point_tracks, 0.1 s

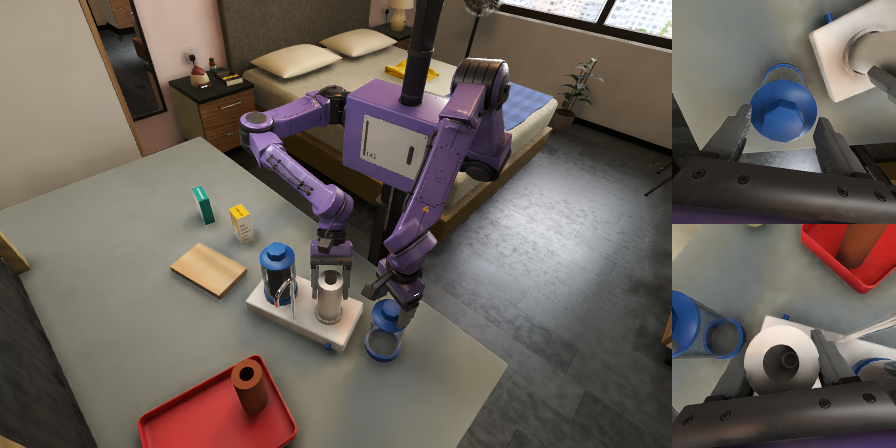R -14 162 824, -3 99 15, -100 -3 -4, 61. L 124 183 770, -4 72 69, -49 -62 62, 73. Base. Camera 834, 4 -72 -69
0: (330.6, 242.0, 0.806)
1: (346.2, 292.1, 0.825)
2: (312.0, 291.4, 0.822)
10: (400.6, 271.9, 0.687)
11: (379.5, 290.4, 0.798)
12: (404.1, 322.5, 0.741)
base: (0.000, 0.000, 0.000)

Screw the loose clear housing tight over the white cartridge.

0: (330.2, 246.8, 0.814)
1: (343.4, 296.4, 0.833)
2: (313.8, 295.7, 0.831)
10: (400.5, 272.4, 0.687)
11: (384.4, 297.4, 0.786)
12: (398.4, 315.7, 0.754)
